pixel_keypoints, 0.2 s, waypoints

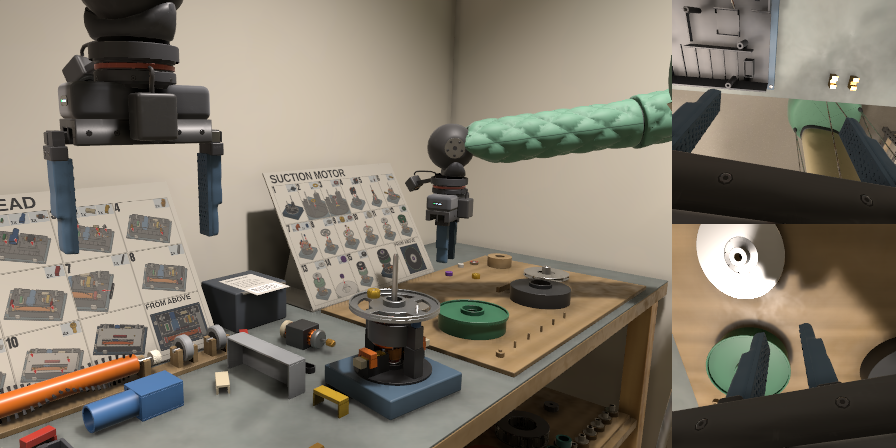R 214 60 1132, -1 98 18, 52 -15 84, 29. L -165 4 498, -1 98 18, 79 -11 61, 110. Base. Camera 1204, 1 -98 -18

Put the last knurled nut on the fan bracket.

R618454539614546537616537539 L301293500
